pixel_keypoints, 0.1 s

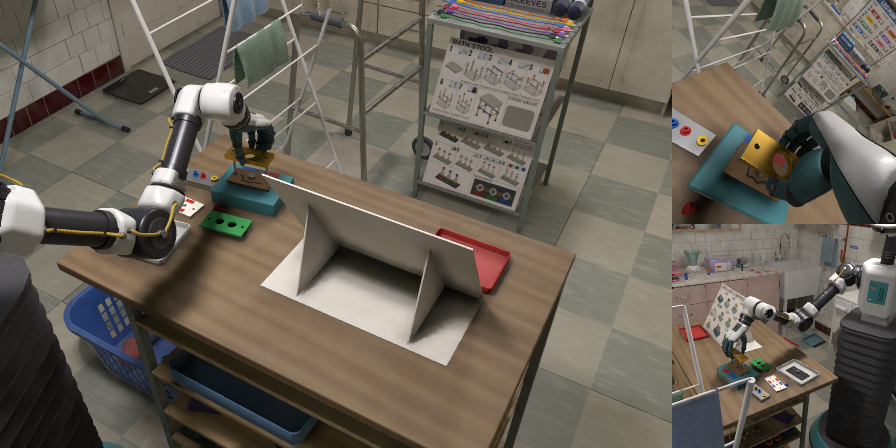R -204 -166 1524, 1 76 65, 35 -61 71, 41, tips 15 18 124, 21 74 125, 4 75 125, -13 74 121, -27 72 109. Base. Camera 993, -1 -76 -65

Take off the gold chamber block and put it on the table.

R405312488406388492415373486t501518496i500490498m500495499r500497499l500500500 B500500500
